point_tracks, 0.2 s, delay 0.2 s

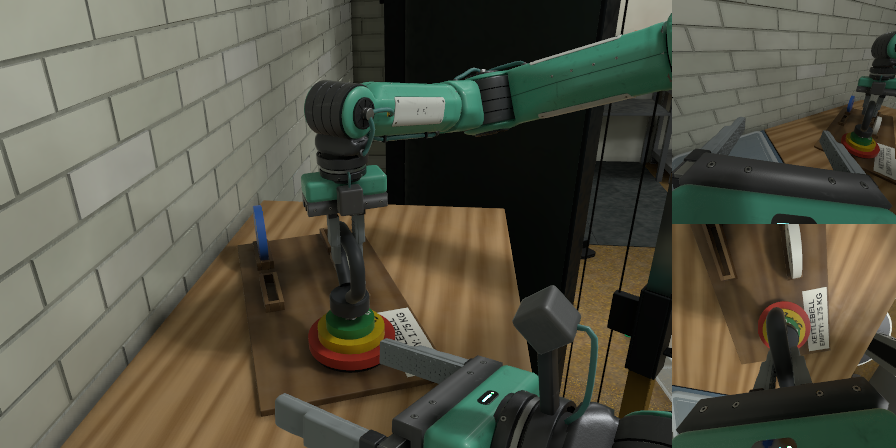R 16 41 806, 5 91 42, 97 -14 18, 21. L 10 116 409, -77 -13 62, 63 -15 76, 110. Base. Camera 558, -5 -91 -42
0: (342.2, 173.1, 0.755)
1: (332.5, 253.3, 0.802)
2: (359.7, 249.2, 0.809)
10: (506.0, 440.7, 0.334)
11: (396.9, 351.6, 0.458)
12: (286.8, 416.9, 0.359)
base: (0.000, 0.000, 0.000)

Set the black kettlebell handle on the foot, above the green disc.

0: (342.4, 175.3, 0.757)
1: (339.6, 254.2, 0.805)
2: (352.9, 252.2, 0.809)
10: (506.8, 440.6, 0.334)
11: (397.4, 351.4, 0.458)
12: (287.5, 416.6, 0.359)
